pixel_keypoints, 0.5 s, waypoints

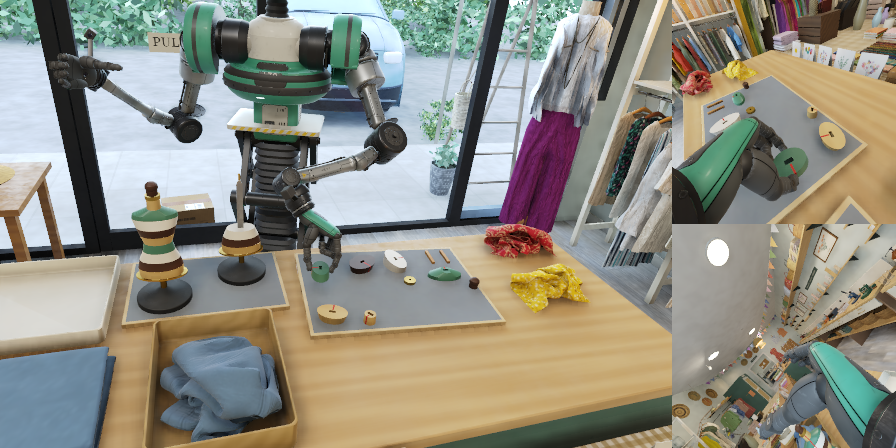R -544 -356 1033, 80 19 -57, -59 13 -80, 96, tips 15 -12 123, 21 106 124, 4 106 125, -13 107 122, -28 104 102. L -34 102 1111, -9 99 6, -100 -9 1, 22, tips 15 -19 124, 15 -69 125, 6 -43 65, -10 -41 58, -21 -39 52. Base. Camera 697, 7 -88 -48

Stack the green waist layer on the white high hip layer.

R231261500282266500229255500 L489424455466494470476500457t501482496i502517495m500498497r499498498l500498498 B500500500
